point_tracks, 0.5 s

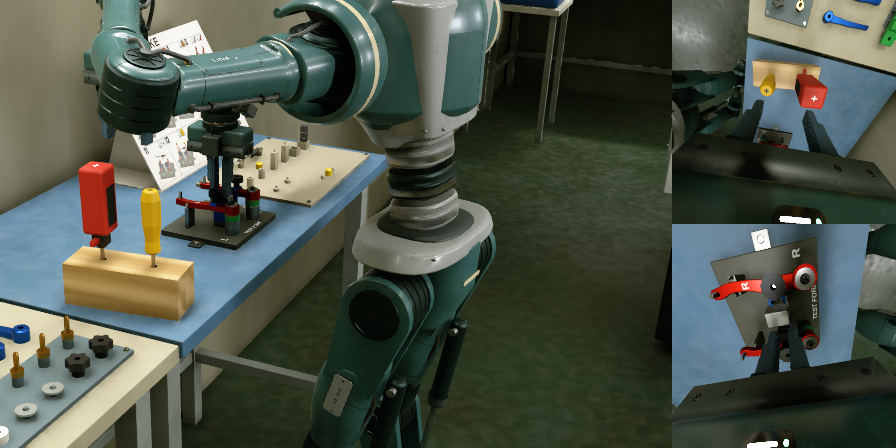R -212 -63 1816, -4 92 38, 94 16 -28, 14. L -310 -135 1470, -4 92 38, -93 -18 32, 56. Base. Camera 734, 4 -92 -39
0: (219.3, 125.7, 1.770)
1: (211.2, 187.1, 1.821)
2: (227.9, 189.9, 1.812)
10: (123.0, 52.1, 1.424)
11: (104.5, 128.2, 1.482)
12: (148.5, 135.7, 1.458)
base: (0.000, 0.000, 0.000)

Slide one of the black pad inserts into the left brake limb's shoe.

0: (219.3, 125.8, 1.771)
1: (207.5, 186.6, 1.823)
2: (231.7, 190.6, 1.810)
10: (123.0, 52.0, 1.424)
11: (104.5, 128.1, 1.482)
12: (148.5, 135.6, 1.458)
